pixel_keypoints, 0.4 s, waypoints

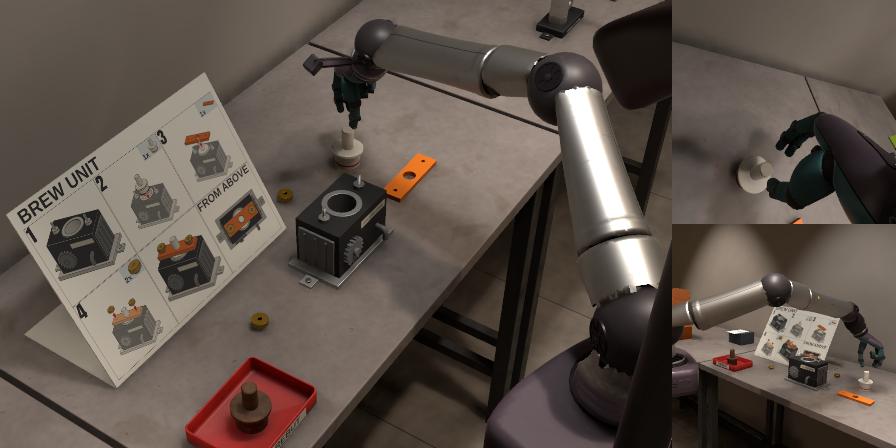R 24 -197 1828, 1 75 66, -27 -64 72, 36, tips 15 21 124, 24 73 125, 6 72 125, -10 40 66, -21 39 60. Base. Camera 1167, 0 -75 -66

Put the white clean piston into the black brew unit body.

R511281515516380513506351515t500500500i500500500m500500500l500500500 B500500500
